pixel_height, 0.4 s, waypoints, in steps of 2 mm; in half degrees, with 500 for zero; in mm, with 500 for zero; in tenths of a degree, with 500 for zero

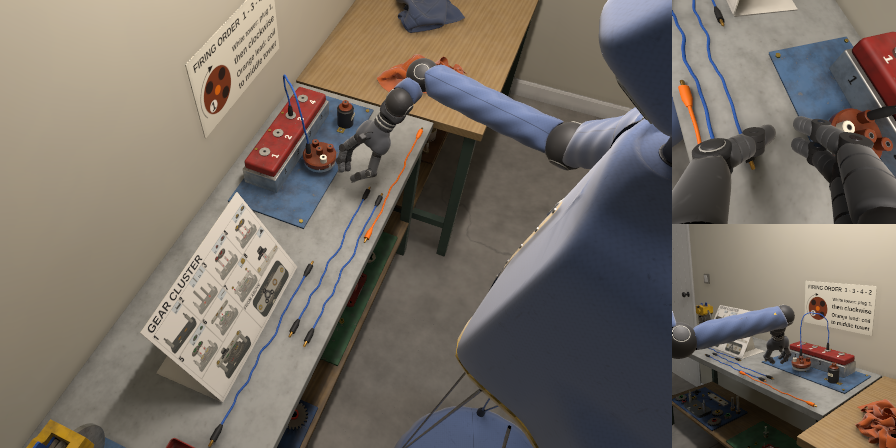R 35 1279 1146, -50 84 -21, -61 -17 77, 21, tips 0 -22 177, 15 21 178, -15 21 178. Base. Camera 2148, -1 80 60, 100 1 0

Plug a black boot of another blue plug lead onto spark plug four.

R360177430523467461499t500499500i500500500m500500500 B500500500
